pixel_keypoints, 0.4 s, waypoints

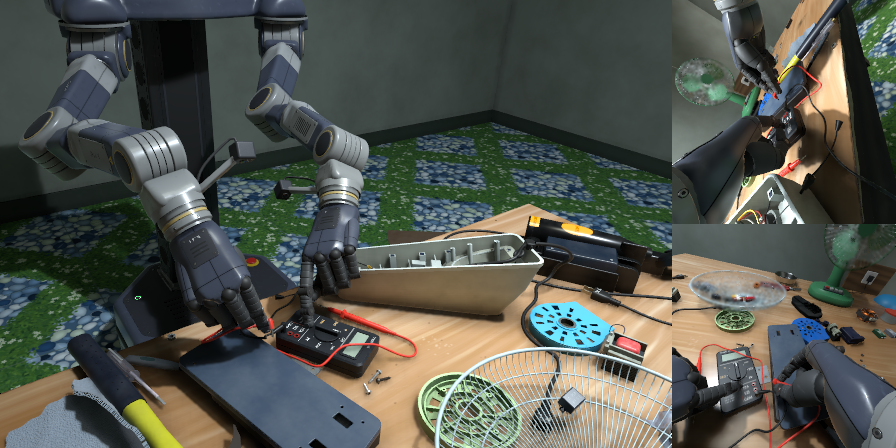R -94 118 640, 37 76 53, 36 41 -84, 0, tips 15 40 125, 16 57 125, 7 44 65, -10 42 58, -21 41 53. L -1 114 743, 23 96 15, 37 -23 90, 0, tips 32 -78 94, 29 -110 121, 5 -40 64, -10 -38 59, -22 -38 55. Camera 468, 4 -89 -46

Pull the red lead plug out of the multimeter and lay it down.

R372531504418632503422645503t501507498i501494498m500500500r500500499l501500499 L476514510499625518494634520t501500501i503525505m500500501r500500500l500501500
